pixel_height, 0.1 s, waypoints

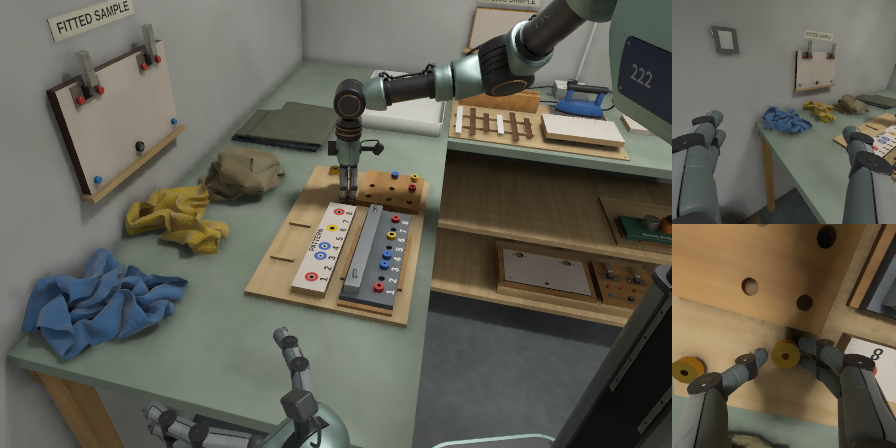R 41 605 943, 0 100 0, 8 0 -100, 33, tips 0 -27 145, 12 24 147, -12 24 147. L -99 406 277, -71 7 70, 70 5 71, 126, tips 0 75 145, 12 -74 147, -12 -74 147. Base. Camera 635, 2 60 80, 100 -3 0

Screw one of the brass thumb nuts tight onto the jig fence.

R345190030500502500492t500504500i500494500m500495500 L228376230500500500500
